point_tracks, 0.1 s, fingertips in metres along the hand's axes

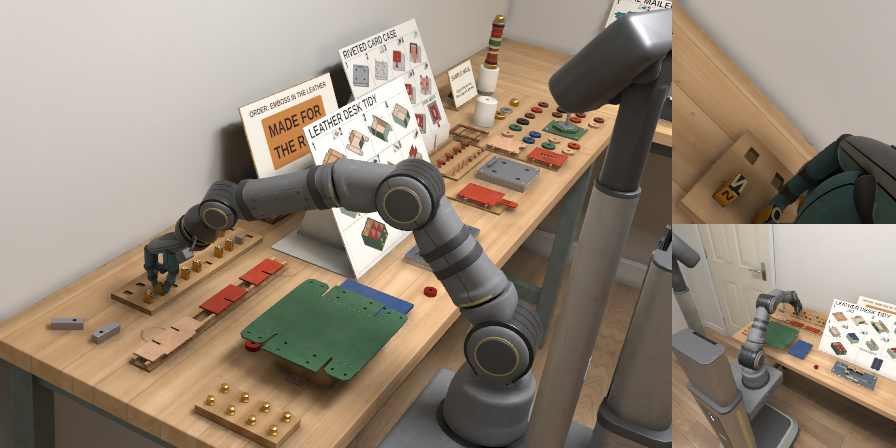R -300 103 1596, -13 88 46, -84 -34 41, 3, tips 13 29 105, 13 51 105, 5 36 62. Base. Camera 887, 12 -88 -46
0: (163.2, 221.7, 1.541)
1: (165.3, 285.4, 1.592)
2: (155.1, 280.5, 1.601)
3 thumb: (0.013, 0.029, 0.105)
4 index: (0.013, 0.051, 0.105)
5 middle: (0.005, 0.036, 0.062)
base: (0.000, 0.000, 0.000)

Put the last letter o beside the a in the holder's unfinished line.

0: (163.7, 216.8, 1.537)
1: (165.1, 280.6, 1.588)
2: (156.2, 276.3, 1.596)
3 thumb: (0.014, 0.040, 0.101)
4 index: (0.014, 0.042, 0.102)
5 middle: (0.006, 0.036, 0.059)
